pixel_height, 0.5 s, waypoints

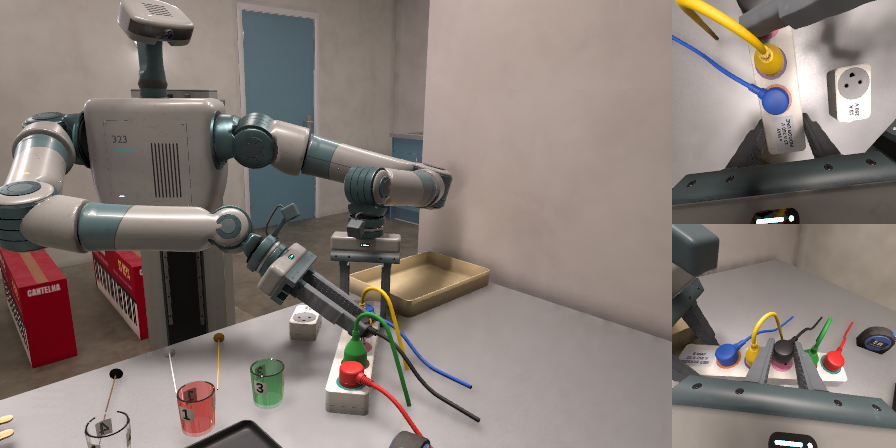R 40 358 728, 82 55 -19, -22 0 -97, 35. L 56 420 874, -1 100 -7, -99 0 15, 62. Camera 438, 0 26 97, 100 0 0

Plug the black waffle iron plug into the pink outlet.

R358331064500500500466 L363317017500501500490
